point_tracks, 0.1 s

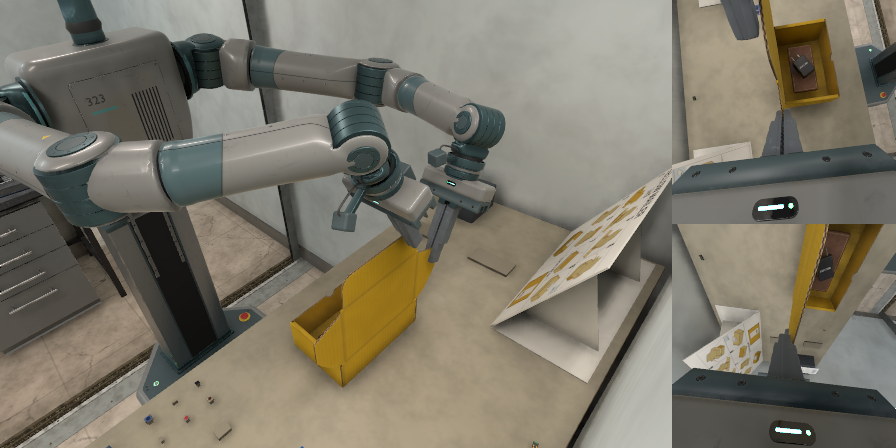R 131 24 689, 41 49 77, -68 -39 61, 0. L 190 61 810, -24 91 34, -68 -41 60, 2. Base. Camera 715, -8 -80 -60
0: (390.7, 199.0, 0.597)
1: (416.9, 239.5, 0.683)
2: (407.5, 234.6, 0.695)
10: (450.9, 197.8, 0.769)
11: (426.0, 251.4, 0.816)
12: (435.1, 256.3, 0.803)
base: (0.000, 0.000, 0.000)

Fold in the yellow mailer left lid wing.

0: (382.4, 195.5, 0.608)
1: (409.3, 235.7, 0.694)
2: (400.1, 230.9, 0.707)
10: (450.5, 197.9, 0.769)
11: (426.5, 251.9, 0.816)
12: (434.9, 256.4, 0.804)
